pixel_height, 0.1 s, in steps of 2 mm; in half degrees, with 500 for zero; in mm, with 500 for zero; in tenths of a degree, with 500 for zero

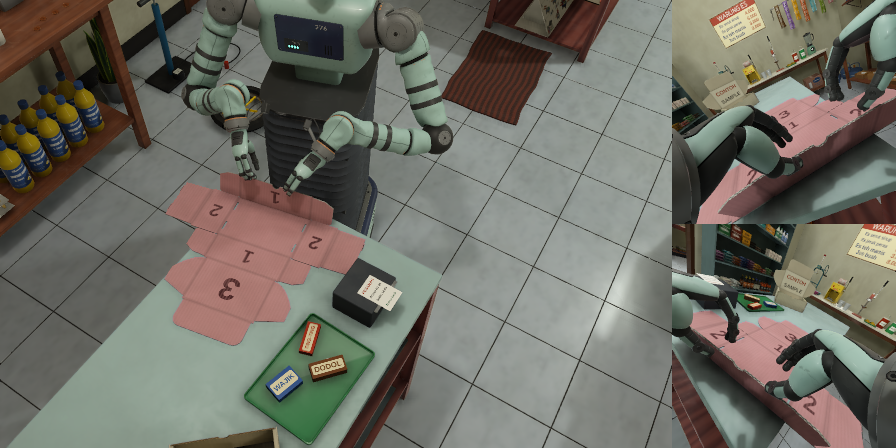R -198 1267 1107, 36 90 -23, -20 -17 -96, 26, tips 12 20 105, 18 59 105, 3 59 105. L -101 1288 1072, -47 88 -8, 37 28 89, 24, tips 13 -20 104, 18 -55 105, 4 -57 105. Base. Camera 2180, 1 80 59, 100 -2 0

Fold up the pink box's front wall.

R253170456t500499500i500500500m500500500 L289188440501501501503t500501500i500497501m500499500 B500500500
